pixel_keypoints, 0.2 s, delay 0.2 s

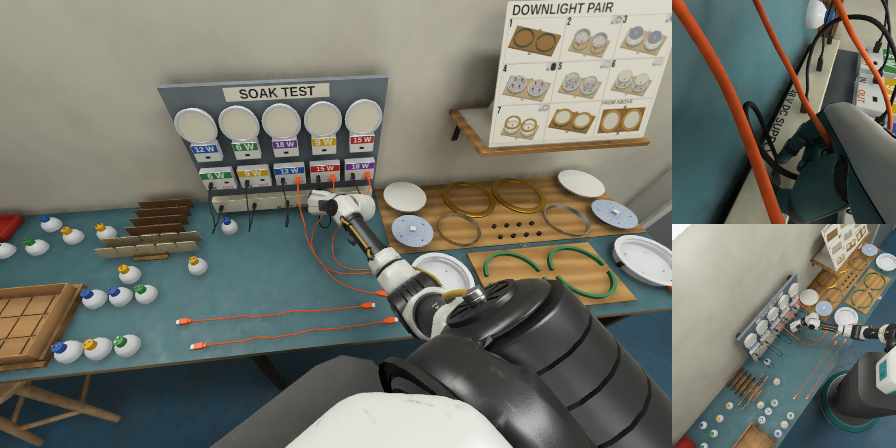R -54 -72 928, -7 -27 96, -99 10 -4, 12, tips 15 28 125, 15 66 126, 7 43 74, -10 40 66, -21 38 60. Base. Head -36 50. Camera 717, 0 -64 -77

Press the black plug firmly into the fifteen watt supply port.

R483478511486466509479466510t500500499i500499500m500500500l500501500
